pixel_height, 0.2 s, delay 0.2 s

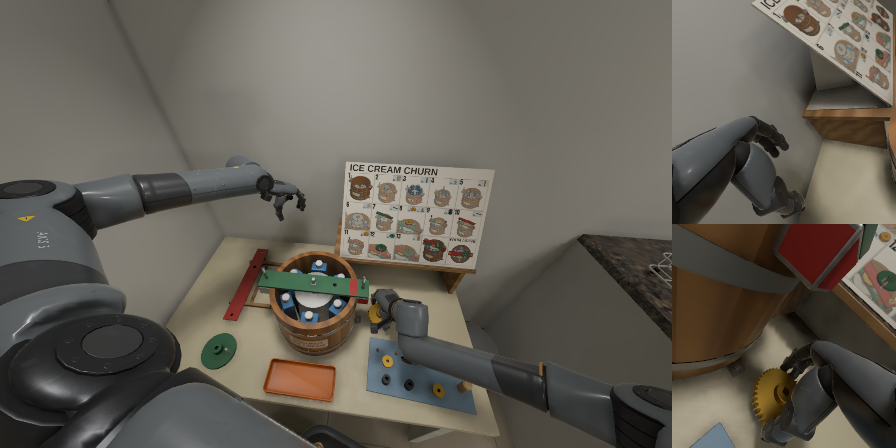R 147 716 347, 0 100 0, -17 0 99, 72, tips 16 2 124, 28 90 125, 6 91 125, -13 41 60. L -154 486 597, 2 100 2, -71 3 -70, 62, tips 16 -7 124, 27 -86 125, 6 -86 125, -13 -40 67. Base. Camera 747, 0 67 74, 100 0 0

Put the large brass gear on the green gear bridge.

R383303119500500500485t502525499i499487500m500487499r500501498 L290210262500500500501t500500500i500500500m500500500r500500500 B500500500
